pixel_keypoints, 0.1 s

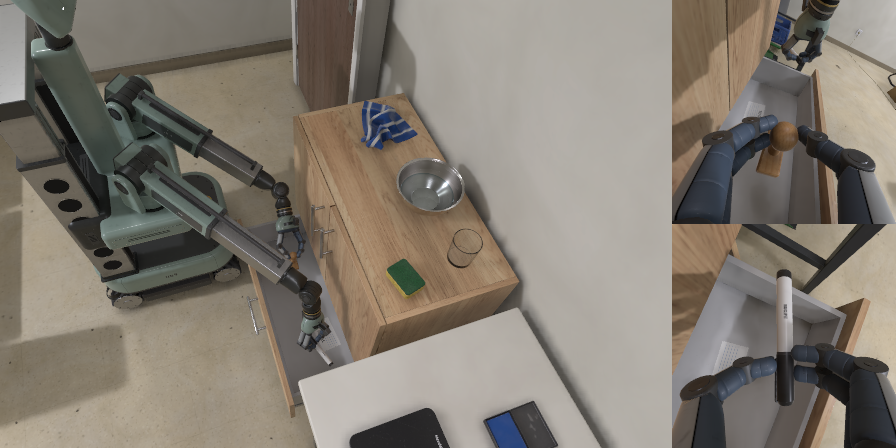R -74 418 1652, 3 82 58, -69 44 -58, 14, tips 0 -16 129, 12 15 131, -12 15 130. L -160 115 1774, 21 98 -3, -84 16 -51, 23, tips 0 22 145, 12 -15 146, -12 -21 146. Camera 1849, 5 -55 -83

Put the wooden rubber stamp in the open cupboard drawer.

R476645515479678512475683516t500504498i500497498m500494497 L450503512454551515460548510t500493498i500504498m500506498
